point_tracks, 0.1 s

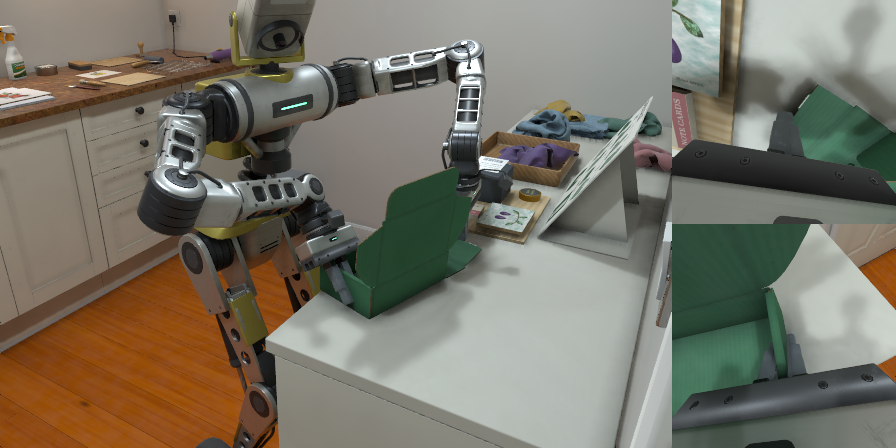R 26 132 1059, 41 91 -10, -75 28 -61, 9. L 278 23 1276, 8 87 49, -47 47 -75, 0. Base. Camera 597, 1 -90 -43
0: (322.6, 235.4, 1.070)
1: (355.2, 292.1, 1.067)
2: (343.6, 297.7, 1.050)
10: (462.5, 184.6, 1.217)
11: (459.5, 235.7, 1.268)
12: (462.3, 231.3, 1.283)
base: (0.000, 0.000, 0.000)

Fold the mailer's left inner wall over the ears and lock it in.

0: (322.6, 240.0, 1.074)
1: (353.7, 297.2, 1.068)
2: (345.6, 301.1, 1.056)
10: (463.0, 179.0, 1.210)
11: (456.8, 232.0, 1.255)
12: (459.6, 228.3, 1.270)
